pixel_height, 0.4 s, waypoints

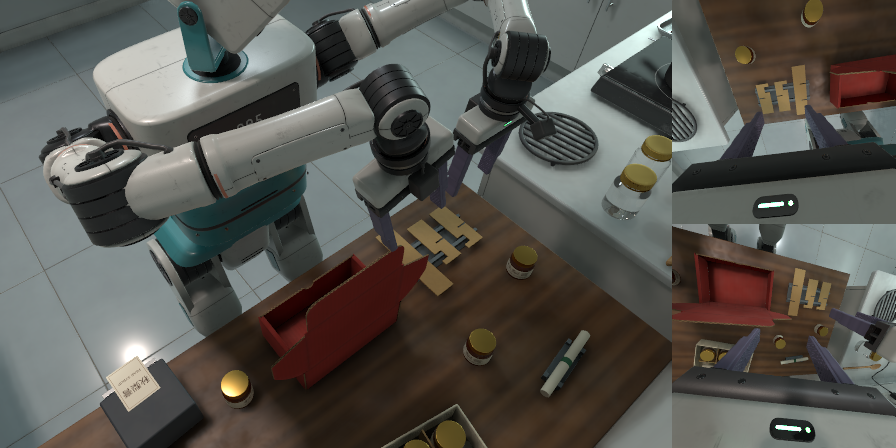R 113 591 480, 21 96 17, 75 -27 60, 88. L 235 664 639, -6 99 8, -78 0 -62, 77. Base. Camera 928, 0 78 62, 100 0 0

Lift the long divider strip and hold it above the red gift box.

R442243307520500475438 L434205176510500508479 B500500500
